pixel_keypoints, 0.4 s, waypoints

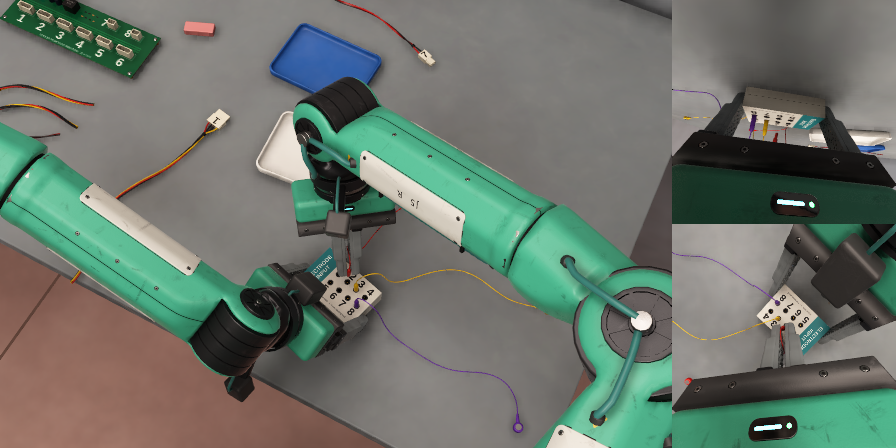R 14 47 959, 6 75 66, -99 14 -6, 4. L -9 92 989, 45 -8 89, -72 -63 31, 89. Camera 956, -3 -42 -91

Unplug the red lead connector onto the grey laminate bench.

R531455466535538492519543490 L443635499464570498521647501
